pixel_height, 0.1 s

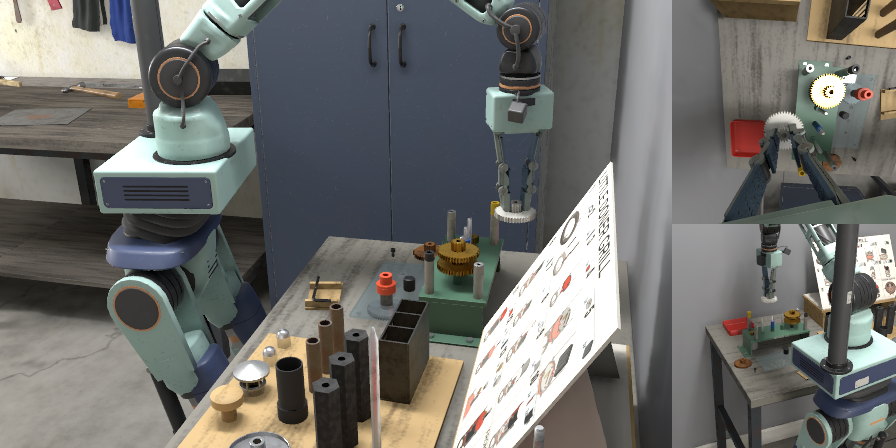R 278 467 1203, 1 100 0, -100 1 -2, 19. Base. Camera 672, -2 38 92, 100 5 0

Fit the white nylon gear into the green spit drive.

R492189205500500501481 B500500500
